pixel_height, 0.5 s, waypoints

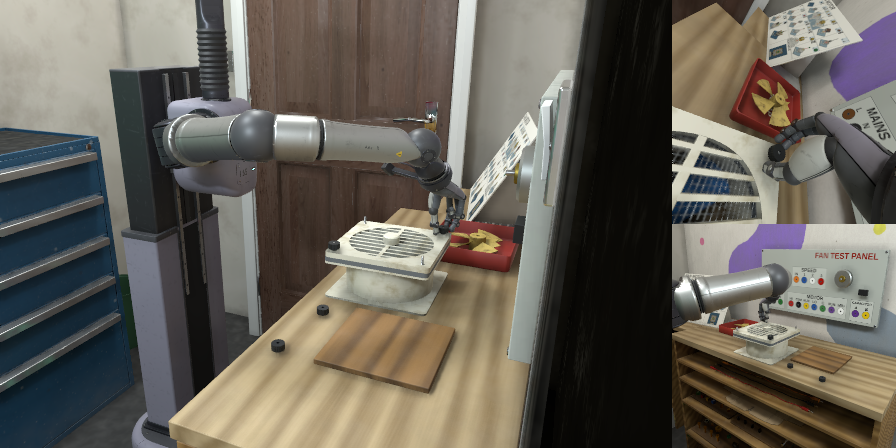R 220 355 1005, -1 100 -1, 77 1 64, 28, tips 13 19 105, 20 59 105, 5 59 105, -9 34 56. Base. Camera 463, 0 33 94, 100 0 0

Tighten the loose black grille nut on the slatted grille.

R442227107501427499501t500500500i500500500m500500500r500500500 B500500500
